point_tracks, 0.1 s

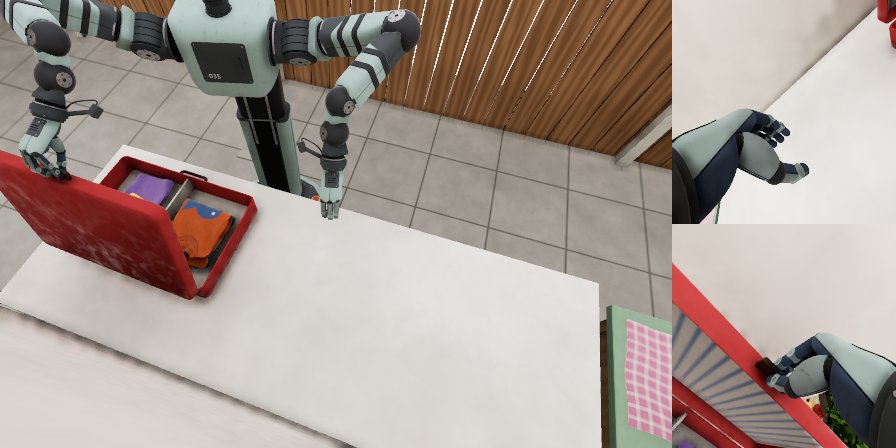R -628 -117 792, -10 72 69, -33 63 -70, 4, tips 13 28 105, 19 44 106, 4 45 105, -10 45 102. L -22 -49 945, 0 48 87, 6 -87 48, 44, tips 13 -11 104, 18 -68 105, 3 -68 105, -10 -68 102. Base. Camera 1082, 0 -48 -87
0: (29.0, 122.2, 0.709)
1: (60.7, 168.1, 0.801)
2: (51.2, 173.8, 0.784)
3: (0.013, 0.028, 0.105)
4: (0.019, 0.044, 0.106)
5: (0.004, 0.045, 0.105)
6: (-0.010, 0.045, 0.102)
10: (325.8, 178.1, 0.840)
11: (327.6, 194.8, 0.961)
12: (326.0, 215.1, 0.930)
13: (0.013, -0.011, 0.104)
14: (0.018, -0.068, 0.105)
15: (0.003, -0.068, 0.105)
16: (-0.010, -0.068, 0.102)
base: (0.000, 0.000, 0.000)

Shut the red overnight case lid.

0: (43.0, 114.1, 0.729)
1: (69.9, 161.5, 0.816)
2: (62.2, 165.7, 0.801)
3: (0.016, 0.057, 0.091)
4: (0.015, 0.025, 0.097)
5: (0.004, 0.039, 0.102)
6: (-0.010, 0.041, 0.100)
10: (326.1, 178.1, 0.840)
11: (327.8, 194.8, 0.961)
12: (326.1, 215.0, 0.930)
14: (0.018, -0.068, 0.106)
15: (0.003, -0.067, 0.105)
